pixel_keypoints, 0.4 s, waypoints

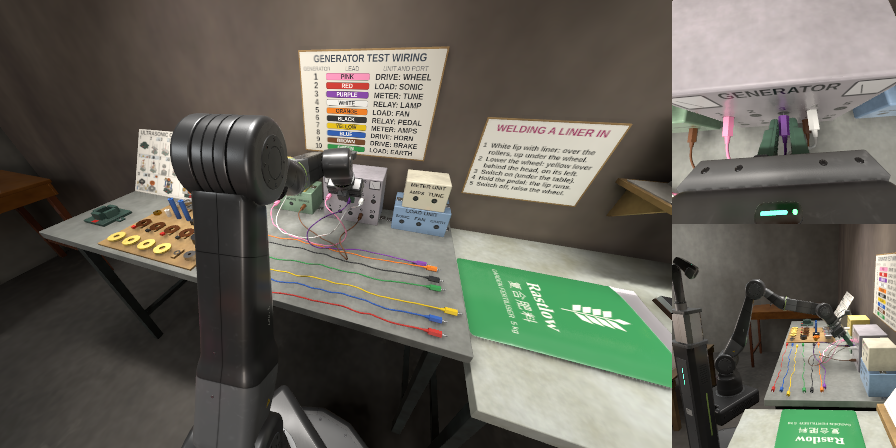R 48 -91 813, 18 32 93, 95 17 -25, 15. Base. Head -42 34. Camera 500, 0 -82 -57

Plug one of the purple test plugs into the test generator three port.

R508436512511458509516460513 B500500500
